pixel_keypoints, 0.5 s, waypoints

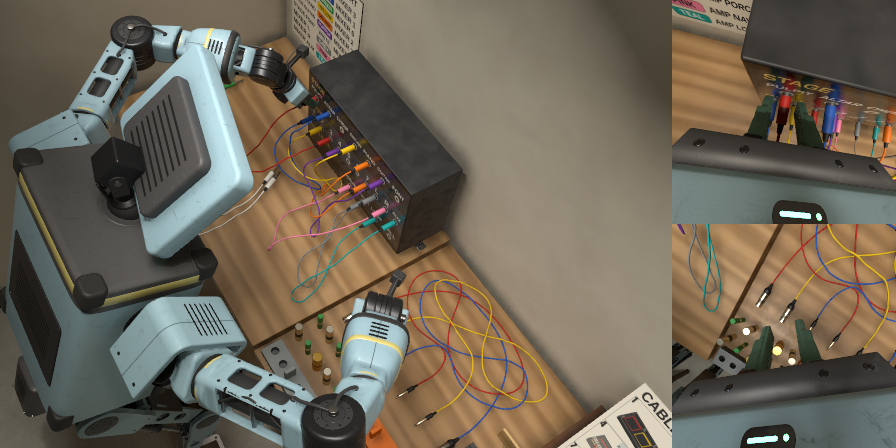R 92 207 1470, 3 19 98, 97 22 -7, 30. L -69 -326 1748, 45 19 87, 53 73 -44, 30. Base. Camera 1519, 5 -54 -84

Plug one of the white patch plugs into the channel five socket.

R543634500 L434283472462320476453304474 B500500500
